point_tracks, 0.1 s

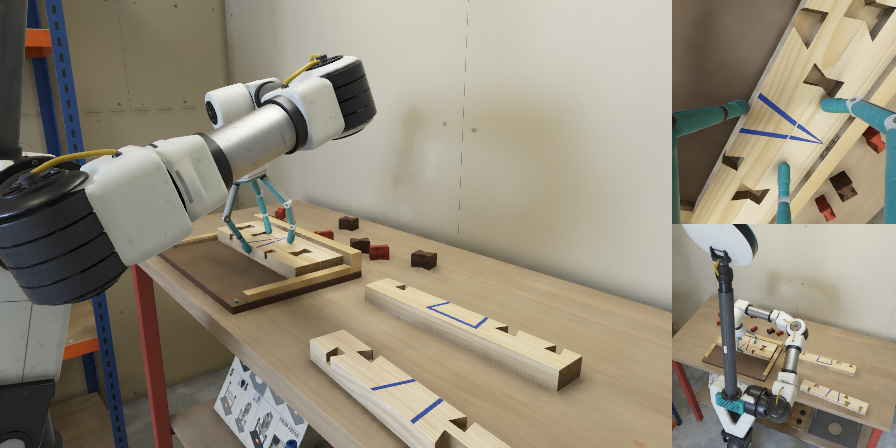R -147 33 1102, 22 89 39, 78 -40 48, 91, tips 0 -50 198, 45 26 199, -46 26 199. Base. Camera 1215, -2 -97 -26
0: (252.0, 187.1, 1.055)
1: (245.5, 248.8, 1.075)
2: (288.4, 227.7, 1.129)
3: (0.000, -0.050, 0.198)
4: (0.045, 0.026, 0.199)
5: (-0.046, 0.026, 0.199)
base: (0.000, 0.000, 0.000)

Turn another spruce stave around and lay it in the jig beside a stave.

0: (249.8, 183.1, 1.050)
1: (242.8, 245.3, 1.069)
2: (286.7, 224.1, 1.124)
3: (0.000, -0.054, 0.200)
4: (0.045, 0.027, 0.199)
5: (-0.046, 0.027, 0.199)
